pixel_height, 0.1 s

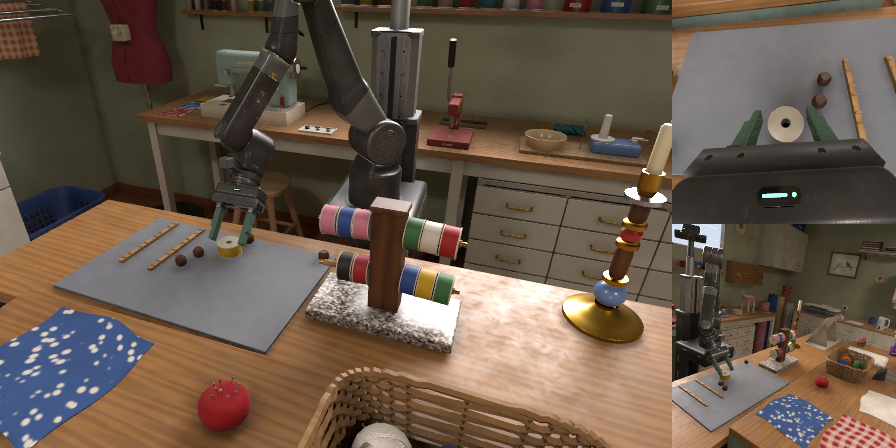R -241 520 886, -23 70 -67, -94 1 33, 63. Base. Camera 570, 0 48 88, 100 0 0

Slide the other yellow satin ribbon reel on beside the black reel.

R228244031500500500500 B500500500
